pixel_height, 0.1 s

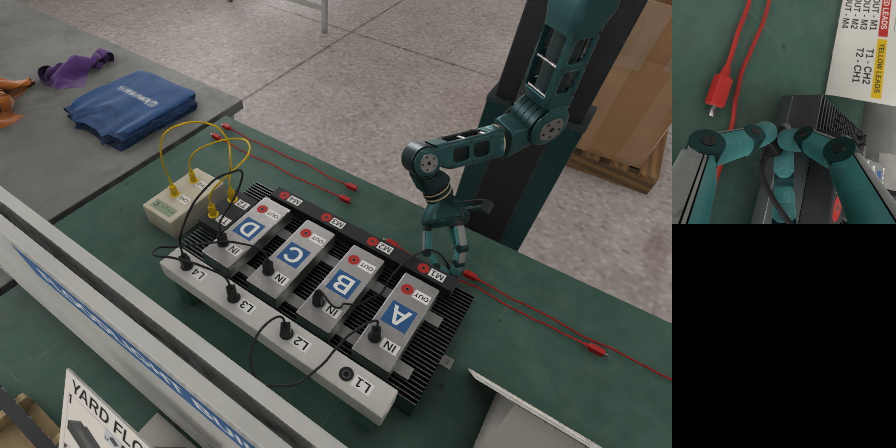R 268 714 527, 16 60 -78, -62 -56 -55, 7, tips 0 -16 152, 2 1 150, -14 8 152. Base. Camera 769, 2 74 67, 100 -3 0

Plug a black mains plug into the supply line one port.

R452268055500500500493t500516492i484491488m520489488 B500500500
